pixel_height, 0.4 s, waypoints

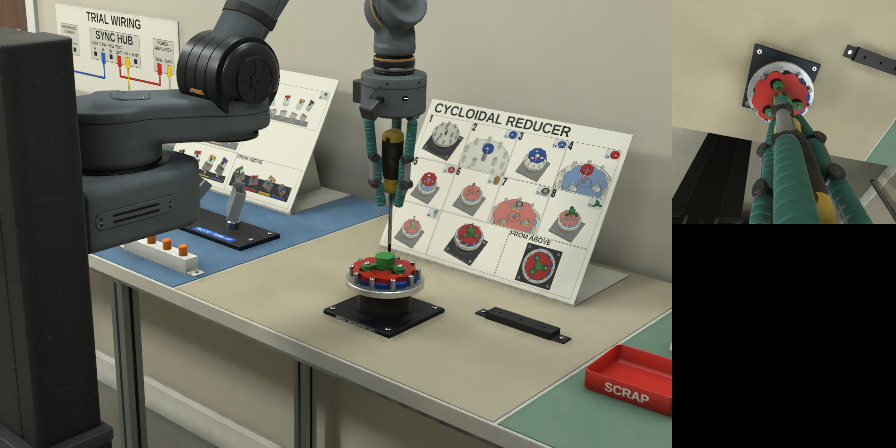R 91 467 1517, 0 100 0, 96 0 29, 26. Base. Camera 655, 0 32 95, 100 -1 0

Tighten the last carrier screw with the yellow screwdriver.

R392196188499393500474
